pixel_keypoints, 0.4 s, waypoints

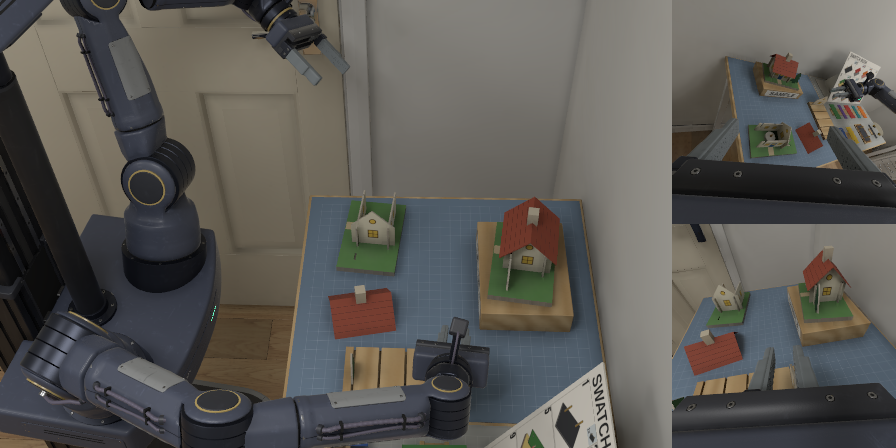R 191 179 1451, 18 -34 92, 98 10 -16, 22. L -13 -284 1678, 68 73 -7, -43 32 -84, 110. Base. Camera 2136, -6 -68 -74

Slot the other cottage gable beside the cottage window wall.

R626753499610694499636695501 L449203500 B500500500
